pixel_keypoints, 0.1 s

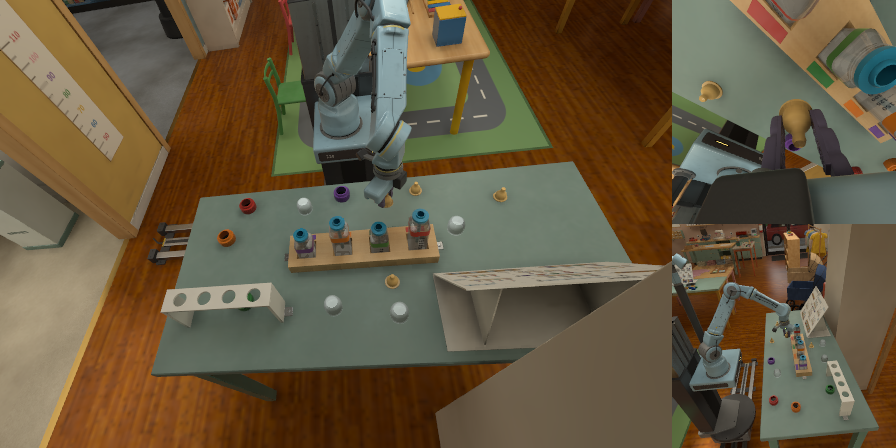R 136 -76 849, 13 56 82, -59 71 -39, 26. Base. Camera 806, -13 -55 -82

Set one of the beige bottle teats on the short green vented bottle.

R546413443550457448543473449 B500500500
